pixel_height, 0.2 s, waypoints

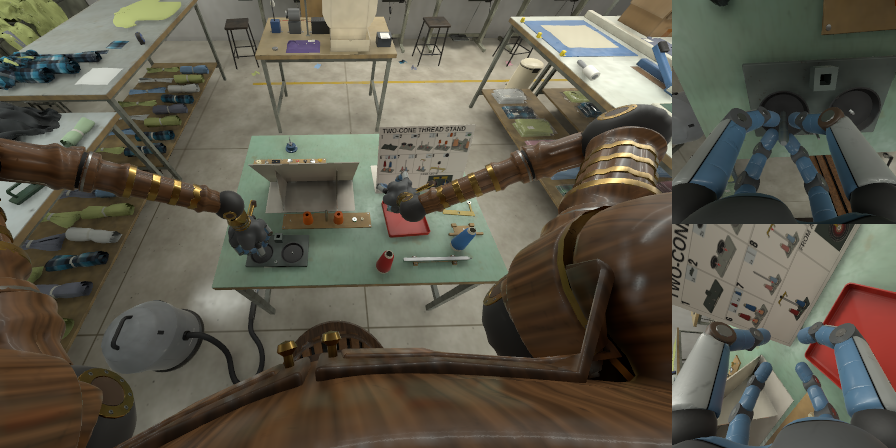R 247 733 616, 4 62 79, -29 76 -58, 60, tips 0 -40 178, 40 0 179, 0 39 179, -40 0 179. L -302 796 375, 0 100 0, 74 0 68, 22, tips 0 23 179, 23 1 179, 6 -19 178, -17 -7 176. Base. Head -11 58. Camera 870, 0 85 52, 100 0 0

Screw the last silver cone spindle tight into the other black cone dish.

R392189138498501501492t500506500i494500500m500493500r506500500 L257246079500500500502t500500499i500499500m496498501r496506502 B500500500 E500500
